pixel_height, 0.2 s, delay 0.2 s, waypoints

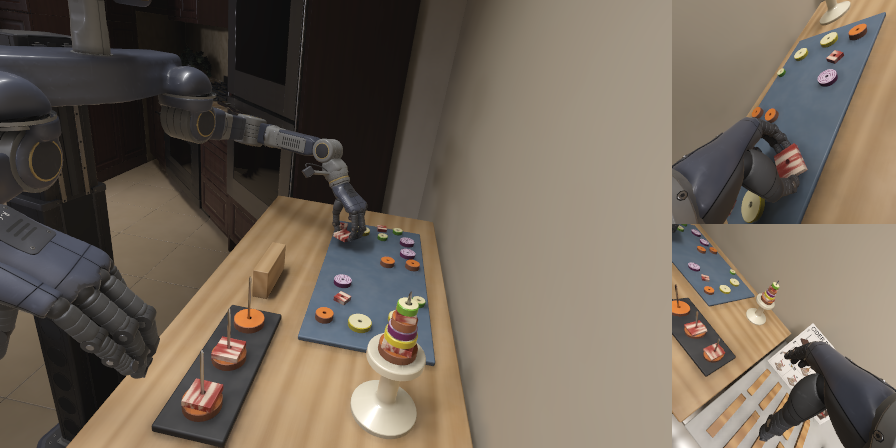R -198 269 270, 0 100 1, 98 0 18, 96, tips 15 -12 123, 21 106 124, 4 106 125, -13 107 122, -28 104 102. L 87 491 1016, 0 100 0, -74 0 67, 40, tips 15 -19 124, 24 -74 125, 6 -74 125, -10 -40 62, -21 -39 56. Base. Camera 542, 5 42 91, 99 -12 0

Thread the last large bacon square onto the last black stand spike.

R070345273 L336221109499489500486t501492499i500504500m500503499r500500496l500499497 B500500500
